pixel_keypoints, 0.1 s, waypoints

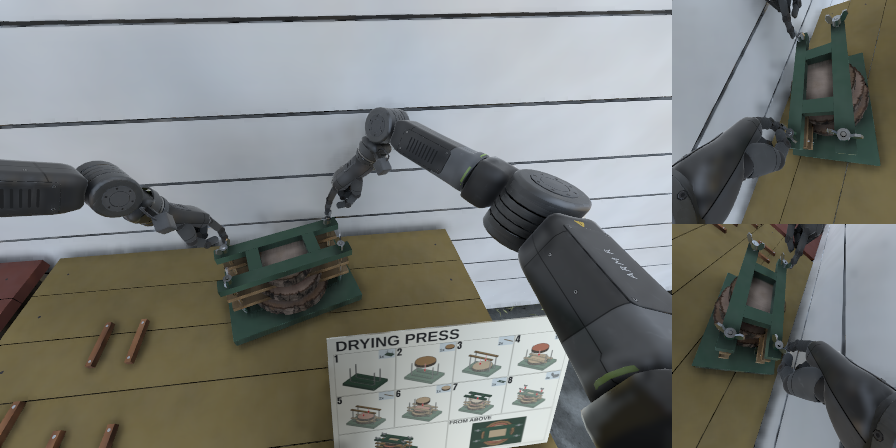R 45 -47 693, 22 67 71, -97 11 19, 0, tips 32 78 94, 29 116 119, 6 40 64, -10 37 59, -22 37 55. L -305 61 591, -12 80 59, -53 45 -72, 0, tips 33 -78 94, 25 -107 122, 5 -40 64, -10 -37 59, -22 -37 55. Base. Camera 684, 0 -68 -73

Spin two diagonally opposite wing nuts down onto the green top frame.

R513421484526477485518478485t500500500i498492503m500500500r500500500l500500500 L357480480363551482371544483t500500500i502494498m500500500r500500500l500500500 B500500500
